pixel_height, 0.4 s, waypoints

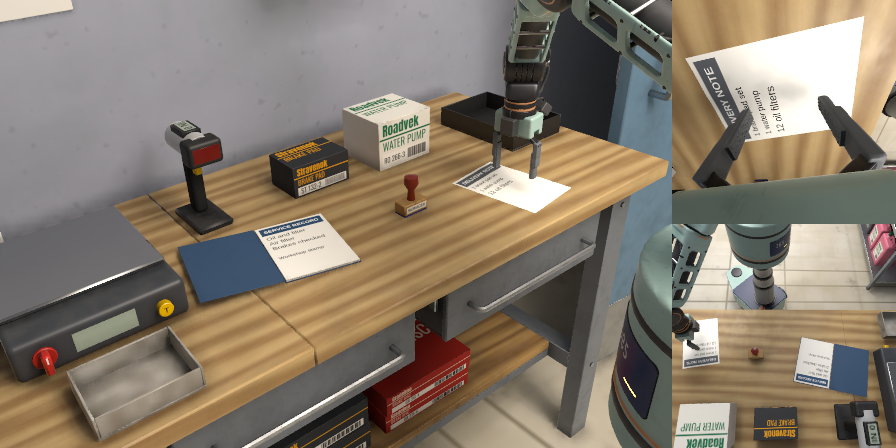R 354 622 1266, 0 100 0, 70 0 -72, 80. Camera 668, -3 51 86, 100 6 0

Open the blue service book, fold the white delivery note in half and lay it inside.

R510178015
